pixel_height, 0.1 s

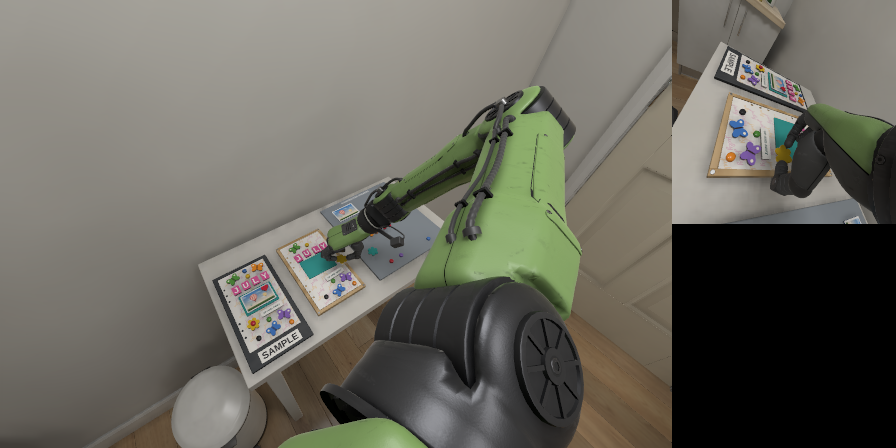R 13 631 438, -6 100 4, -99 -5 -12, 13, tips 18 27 107, 18 65 108, 6 45 64, -10 43 57. Base. Head -51 48. Camera 661, 0 75 67, 100 0 0

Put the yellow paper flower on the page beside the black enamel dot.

R326265040508505497487t500508496i502491495m500500499r500501499 B500500500 E501500
